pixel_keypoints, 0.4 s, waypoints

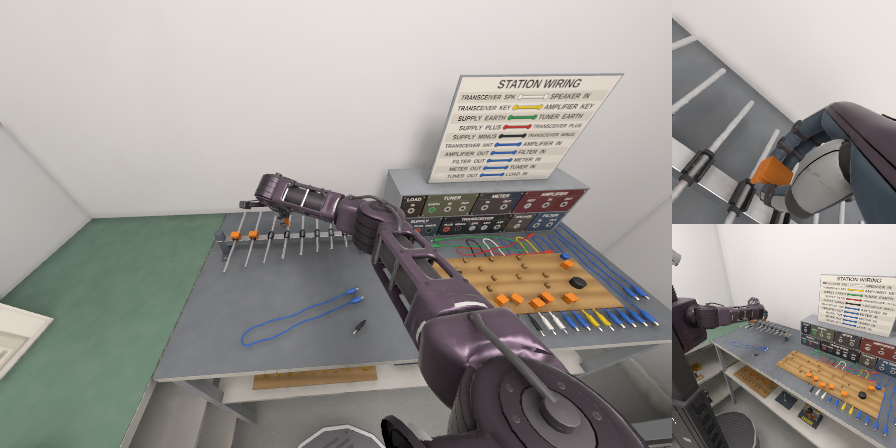R -165 -13 711, 0 74 67, -3 -67 74, 18, tips 13 24 105, 19 54 105, 5 54 105, -8 36 47, -18 35 43. Base. Head -28 42. Camera 1453, 0 -74 -67

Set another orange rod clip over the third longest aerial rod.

R441445499447497507448489492t501510498i500496499m500496498r500499501l500500500 B515526510 E501500
